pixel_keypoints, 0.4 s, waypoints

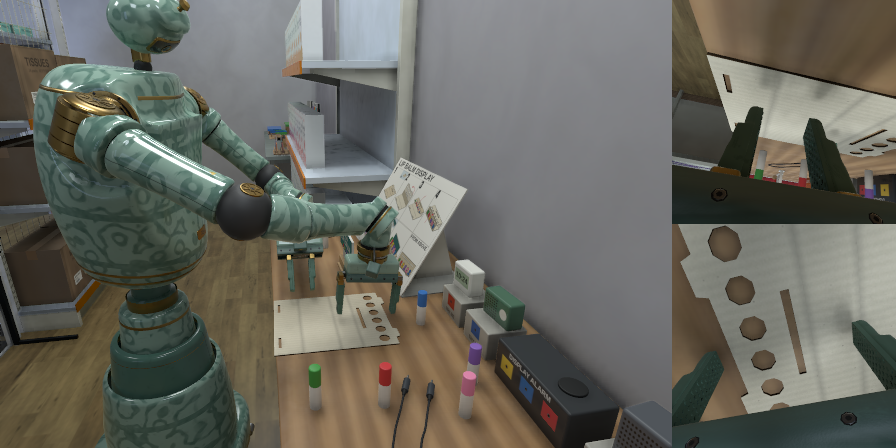R 68 185 906, -8 94 33, -99 -3 -17, 110. L -80 146 967, 9 93 -37, 99 -5 13, 36. Base. Camera 506, -1 -94 -33

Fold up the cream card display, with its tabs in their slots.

R531559503553631503497633504 L464520503
